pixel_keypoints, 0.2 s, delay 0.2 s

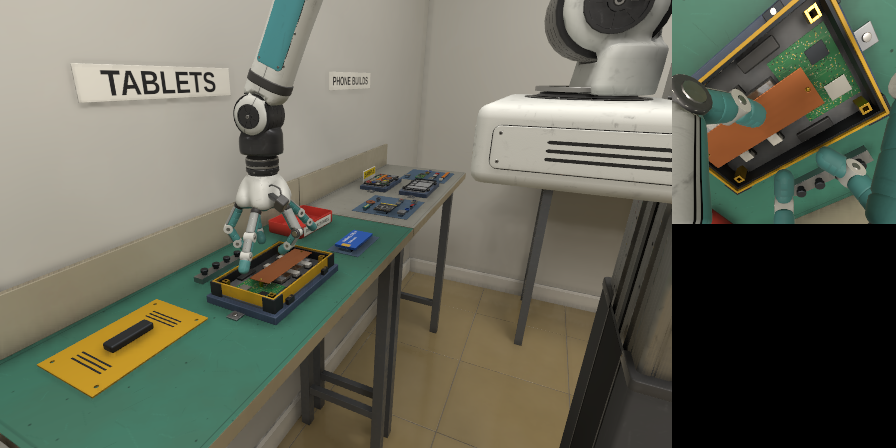R -135 46 770, -1 94 34, -89 -17 43, 55, tips 0 -35 137, 112 -37 129, 21 29 137, -21 29 137, -112 -36 129. Base. Camera 401, 1 -94 -35

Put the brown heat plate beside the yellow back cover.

R434444515455537513421525516t500500501i501500500m500500500r500500500l500500500 B500500500
